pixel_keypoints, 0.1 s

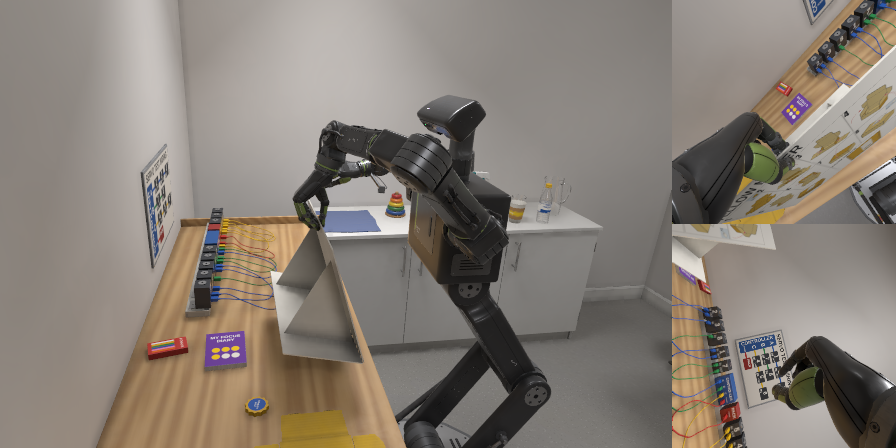R -43 -143 1719, -85 44 30, -44 -26 -86, 7, tips 15 31 125, 15 62 126, 7 44 74, -10 40 66, -21 39 59. L -47 -1 1188, 24 92 30, 97 -24 -3, 0, tips 16 -36 124, 22 -49 125, 6 -48 124, -12 -46 121, -28 -49 109. Base. Camera 781, 3 -94 -35

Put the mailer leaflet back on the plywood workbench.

R515416500489441500485438500t500500500i499500500m500500499r500500500l500500500 L468429500484496500476499500t502471486i497521489m499508495r500502499l500500500 B501447500
